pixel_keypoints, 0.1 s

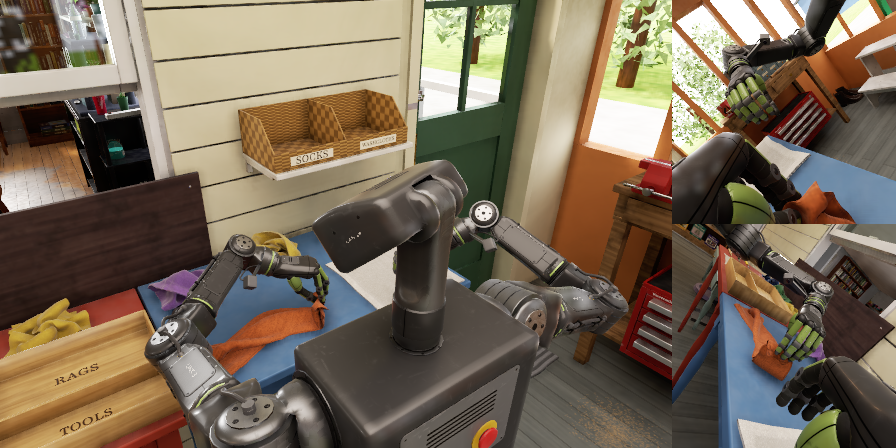R 186 132 1109, -33 86 39, -94 -25 -24, 48, tips 15 15 125, 21 78 126, 4 79 125, -12 79 121, -27 81 109. L -41 177 1103, 43 77 46, -90 43 11, 1, tips 14 -36 125, 22 -51 126, 5 -52 127, -12 -47 121, -28 -49 110. Base. Camera 1536, -2 -89 -46

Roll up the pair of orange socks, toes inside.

R596517500587583499564575501t500500500i500500499m500501500l499500500 L452556501476612500480607501t504466484i497520491m500512493r500500500l500500500 B500500500
